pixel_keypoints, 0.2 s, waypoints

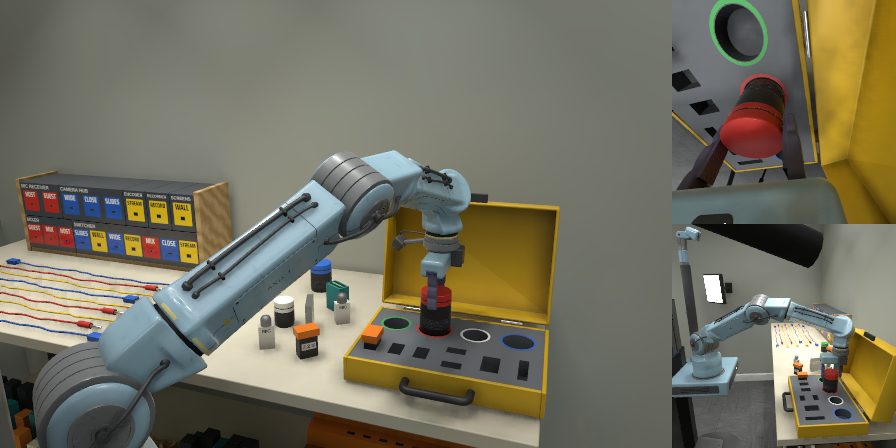R 205 132 1084, 1 96 27, 39 -25 89, 58. Base. Camera 544, -2 -96 -27

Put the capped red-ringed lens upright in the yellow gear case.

R604514500598611504605592496 B500500500
